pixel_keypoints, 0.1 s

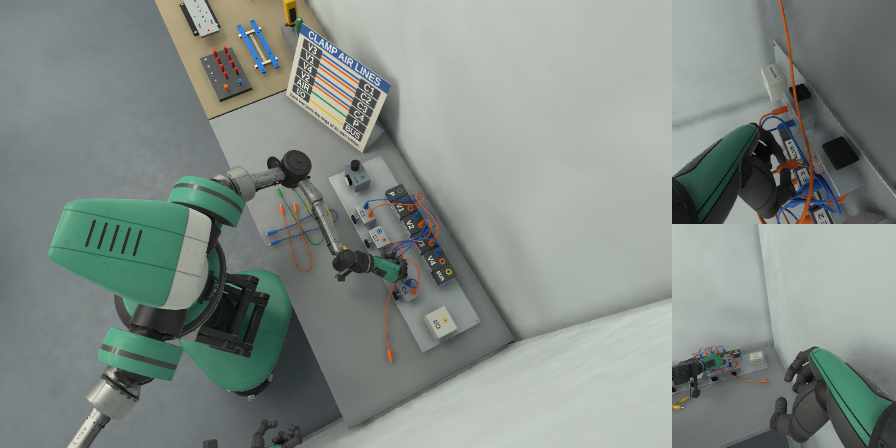R -120 462 1004, 25 -35 90, 97 9 -23, 13, tips 17 27 107, 17 67 108, 6 43 74, -10 41 66, -22 39 60. L 215 120 1397, 67 -38 64, -65 -72 24, 2, tips 18 -34 107, 18 -56 109, 7 -46 62, -10 -44 56, -22 -42 50. Base. Camera 1425, 0 -37 -93

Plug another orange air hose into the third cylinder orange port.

R427857500440791501456796499t500500500i500500500m500500500r500500500l500500500 L543579503564552503566556505t501490494i502510494m500500501r500500500l500500500 B500500500
